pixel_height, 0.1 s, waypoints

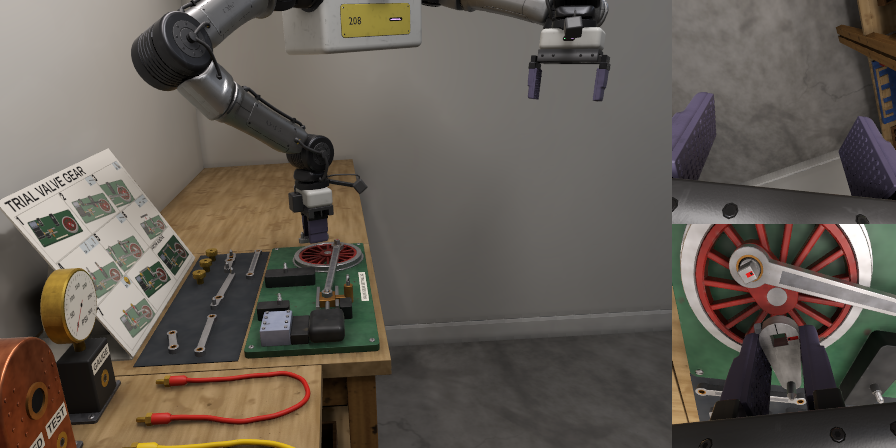R -65 378 1102, -1 100 -1, 36 0 -93, 25. L 389 106 982, -11 99 -11, -84 -3 54, 94. Base. Camera 450, -2 31 95, 100 6 0

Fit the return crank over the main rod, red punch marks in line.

R329231068500472500476 B500500500
